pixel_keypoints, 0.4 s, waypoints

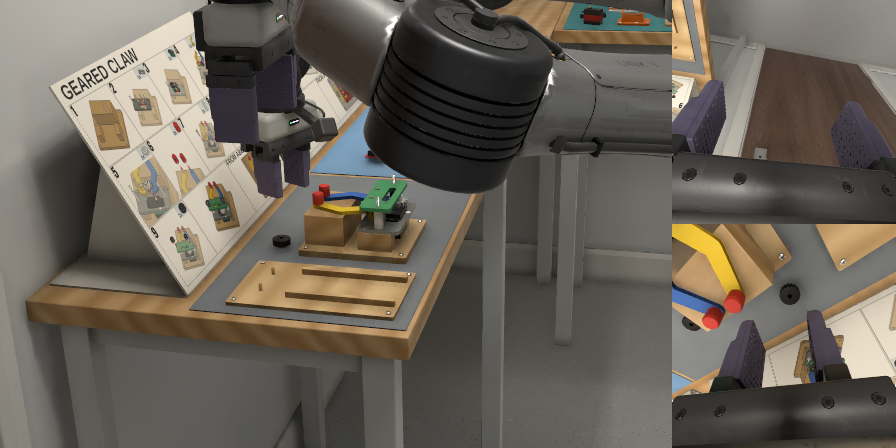R -70 -57 1480, 5 92 38, -67 32 -67, 40. L -71 -102 1011, 4 92 38, -28 38 -88, 94. Camera 605, -4 -92 -38

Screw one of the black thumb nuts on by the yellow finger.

R433337508446454511431477503 L411138500
